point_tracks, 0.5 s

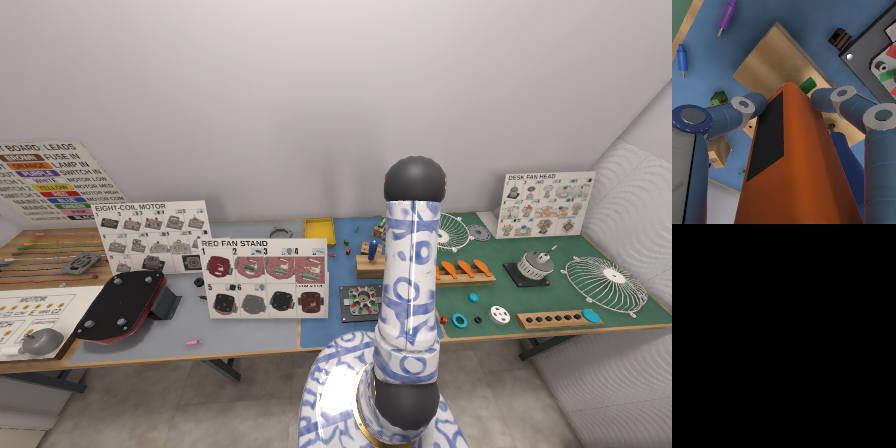R 224 101 849, 0 70 71, -96 19 -19, 45, tips 0 -25 147, 28 16 147, -30 17 147. Base. Head -15 45. Camera 1612, 0 -71 -71
0: (400.7, 227.7, 0.764)
1: (401.9, 247.7, 0.855)
2: (386.2, 251.4, 0.843)
3: (0.000, -0.025, 0.147)
4: (0.028, 0.016, 0.147)
5: (-0.030, 0.017, 0.147)
base: (0.000, 0.000, 0.000)
head: (-0.263, 0.787)

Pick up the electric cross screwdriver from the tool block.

0: (400.6, 227.8, 0.764)
1: (399.4, 248.3, 0.854)
2: (388.7, 250.8, 0.845)
3: (0.000, -0.006, 0.137)
4: (0.002, 0.001, 0.134)
5: (-0.003, 0.003, 0.135)
head: (-0.260, 0.786)
